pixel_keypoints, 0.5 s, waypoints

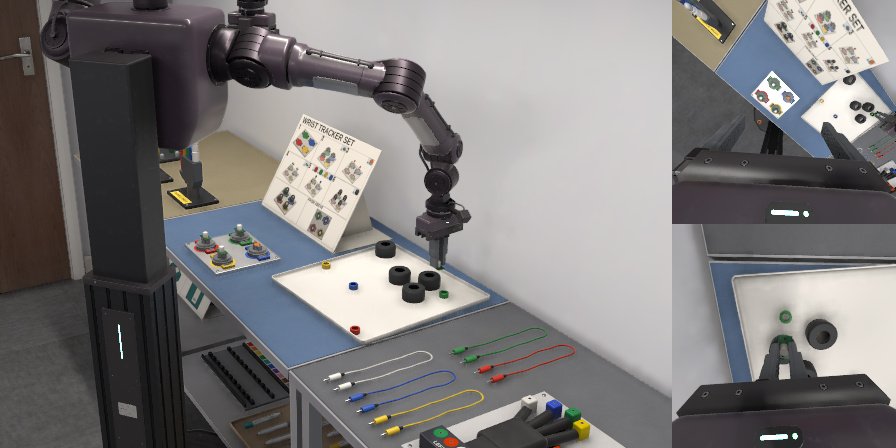R 243 88 2096, 0 92 38, -81 23 -55, 12. L -208 -407 2202, 0 92 38, 94 13 -31, 110. Base. Camera 971, 0 -92 -38

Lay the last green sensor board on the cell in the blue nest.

R526466536528532533522535536 L415185500441260500394254500 B500500500
